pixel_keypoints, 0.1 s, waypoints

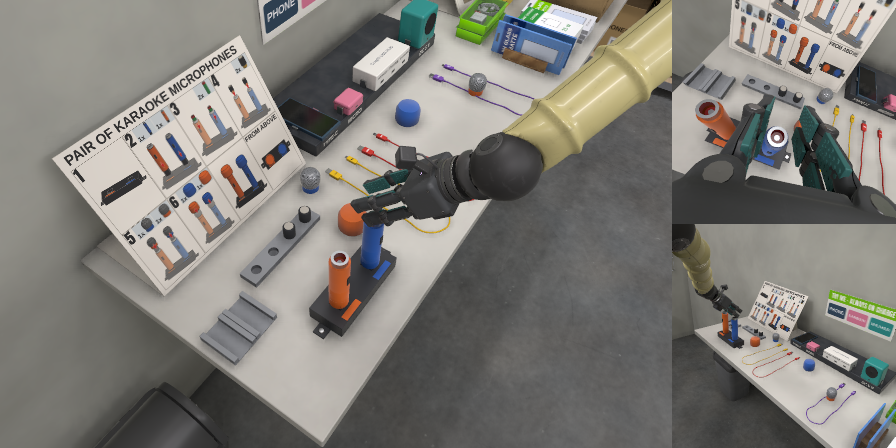R 61 -35 809, -66 16 73, 46 -69 56, 34. Base. Camera 815, 1 -62 -79

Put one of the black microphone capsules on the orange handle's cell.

R597441500
